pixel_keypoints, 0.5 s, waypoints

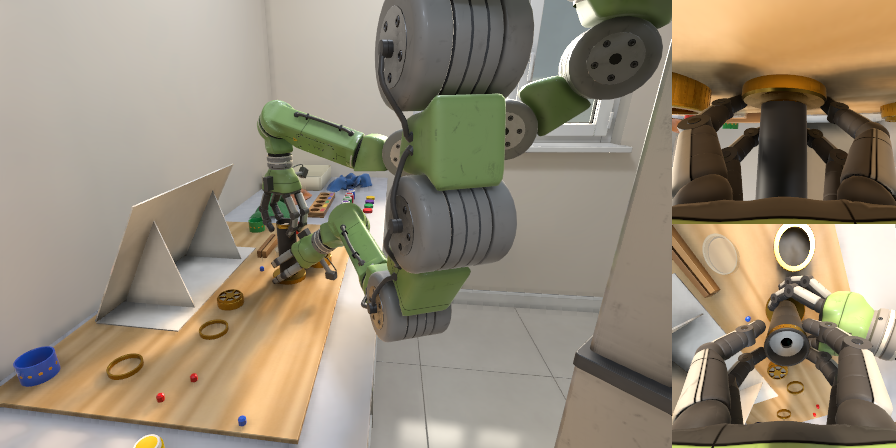R -127 6 901, 2 94 35, 82 18 -55, 40, tips 18 -28 147, 18 28 147, -18 30 147, -18 -29 147. L -131 111 944, -64 44 63, -56 30 -77, 78, tips 18 47 146, 18 -48 146, -18 -18 143, -18 18 142. Base. Camera 1260, -2 -94 -34

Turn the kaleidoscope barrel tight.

R445432500441499497456505503t500507500i500499500m500496500r500511500 L476536500438572505459553495t500495500i500509500m500480504r500520504 B500500500
